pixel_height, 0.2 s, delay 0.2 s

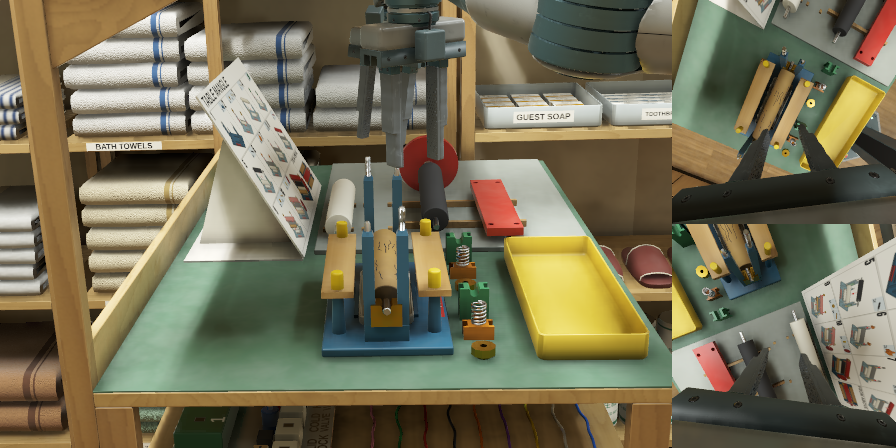R 62 330 1490, -13 99 -1, -84 -10 54, 56. L 91 284 1163, 1 100 0, 85 -1 52, 52. Base. Camera 504, -1 31 95, 100 4 0

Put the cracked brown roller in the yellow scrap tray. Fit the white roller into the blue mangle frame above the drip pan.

R351158119510447508500 L385154217500560500500 B500500500
